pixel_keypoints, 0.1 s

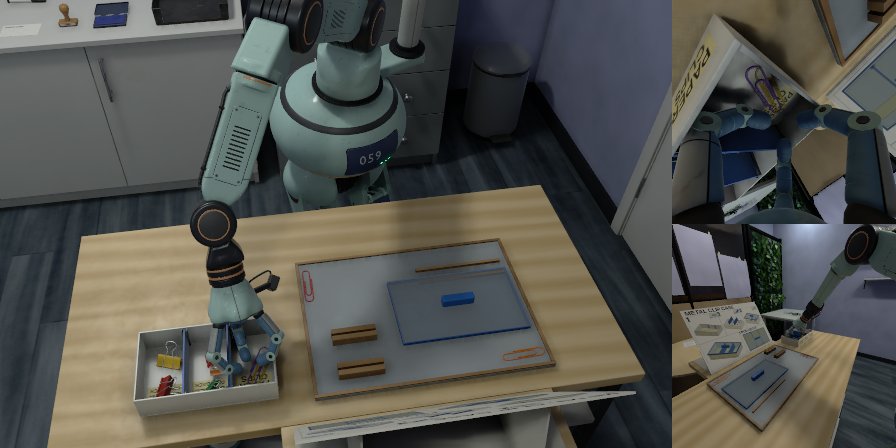R -145 237 1085, 20 96 20, 29 14 -95, 32, tips 0 -24 133, 21 11 132, -20 12 133. Base. Camera 982, -1 -70 -72

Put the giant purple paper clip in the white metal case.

Rt500500500i500500501m500500500 B500500500
